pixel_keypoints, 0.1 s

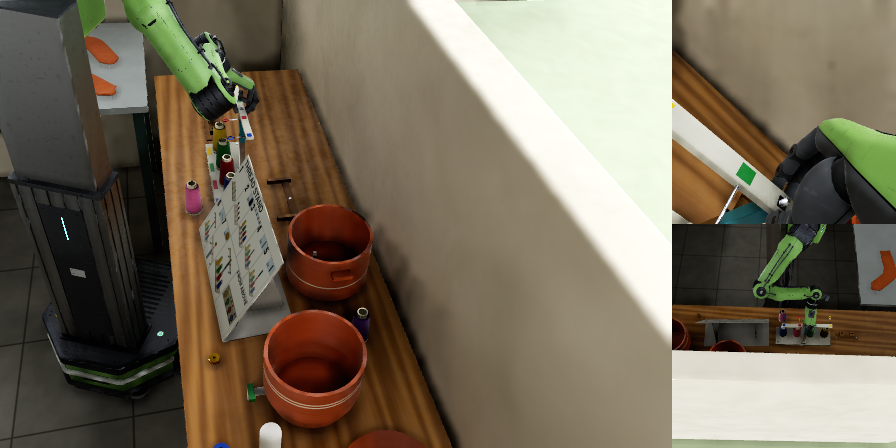R -287 -350 1855, -6 84 54, 96 -10 25, 16, tips 15 31 124, 24 62 125, 7 62 125, -11 43 56. Camera 1316, 9 -72 -69

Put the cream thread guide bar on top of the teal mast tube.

R404270500399329500412327501t500498500i500502500m501501500r500500500
